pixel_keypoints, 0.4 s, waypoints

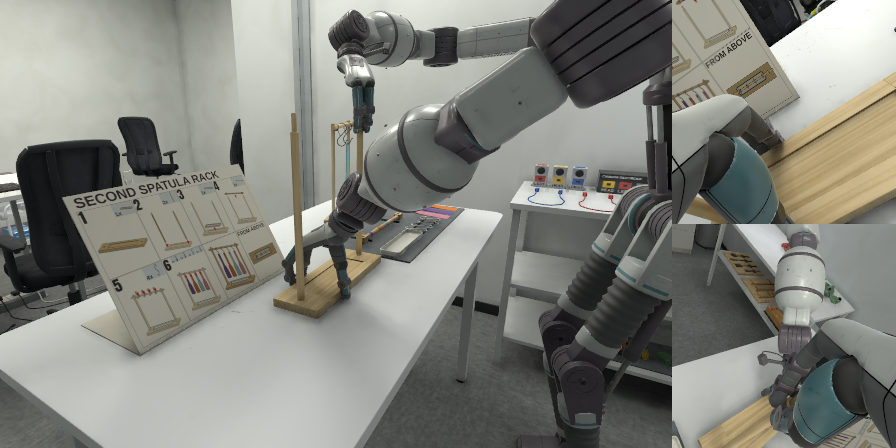R 63 -243 954, 2 95 31, 4 31 -95, 1, tips 23 48 152, 33 65 152, 8 74 154. L -37 138 886, 0 95 31, 87 15 -46, 108, tips 22 7 153, 30 -122 156, 6 -119 155. Base. Camera 420, -1 -95 -30

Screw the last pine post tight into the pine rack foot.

R525274501526351494523351504t499516495i499495498m500488495 L482518501504600504463584496t500482502i500506501m500506501 B500500500
